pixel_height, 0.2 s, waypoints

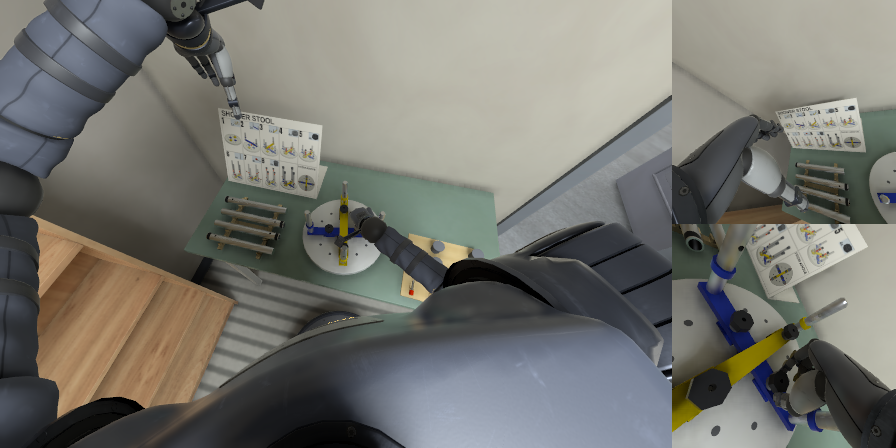R 87 750 381, 16 98 6, -35 0 94, 13, tips 11 27 124, 18 65 126, 7 45 70, -10 42 62, -21 41 56. L -211 280 447, 0 100 0, 34 0 -94, 96, tips 15 12 123, 21 -106 124, 4 -106 125, -13 -107 122, -28 -104 102. Base. Head -20 62. Camera 819, 0 88 47, 100 0 0

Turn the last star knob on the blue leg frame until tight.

R358227070500500500492t504496500i498503500m500500499r500500500l500500500 L231094539 B500500500 E501500
